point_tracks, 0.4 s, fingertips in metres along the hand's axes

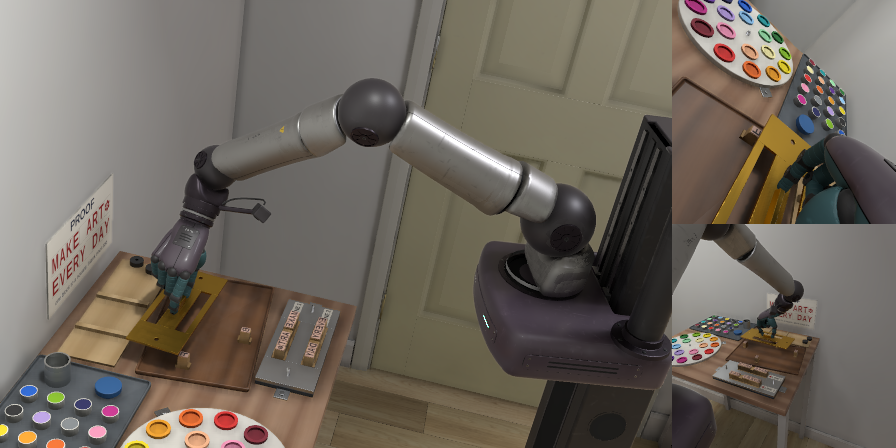R -269 130 1557, -23 82 52, -27 46 -85, 21, tips 15 22 124, 16 71 125, 6 44 63, -10 41 57, -22 41 52. Base. Camera 1005, 14 -85 -51
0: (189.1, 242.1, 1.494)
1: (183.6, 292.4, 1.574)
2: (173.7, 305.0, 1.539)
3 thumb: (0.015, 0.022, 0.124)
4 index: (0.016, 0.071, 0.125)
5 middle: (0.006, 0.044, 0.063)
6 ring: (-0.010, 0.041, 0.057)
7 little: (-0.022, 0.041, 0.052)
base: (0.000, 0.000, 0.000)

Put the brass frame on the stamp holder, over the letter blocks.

0: (247.4, 249.3, 1.498)
1: (237.7, 301.5, 1.571)
2: (232.6, 309.8, 1.549)
3 thumb: (0.017, 0.044, 0.118)
4 index: (0.018, 0.049, 0.119)
5 middle: (0.006, 0.045, 0.063)
6 ring: (-0.010, 0.044, 0.055)
7 little: (-0.022, 0.042, 0.051)
